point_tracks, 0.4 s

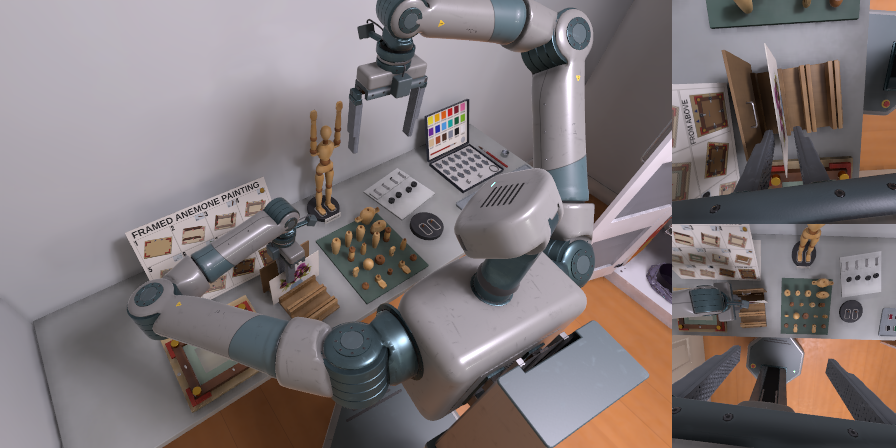R 98 -187 864, -5 65 76, 88 -33 33, 128. L -146 146 1178, -5 65 76, 64 60 -47, 29. Base. Camera 1132, 5 -65 -76
0: (388.5, 85.6, 0.772)
1: (350.4, 145.4, 0.839)
2: (408.6, 127.6, 0.888)
10: (283.2, 248.4, 1.087)
11: (290.2, 278.5, 1.167)
12: (280.3, 267.3, 1.190)
base: (0.000, 0.000, 0.000)

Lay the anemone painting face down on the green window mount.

0: (388.4, 85.6, 0.772)
1: (350.4, 145.4, 0.839)
2: (408.5, 127.7, 0.888)
10: (283.1, 248.4, 1.087)
11: (287.2, 275.2, 1.173)
12: (283.2, 270.6, 1.183)
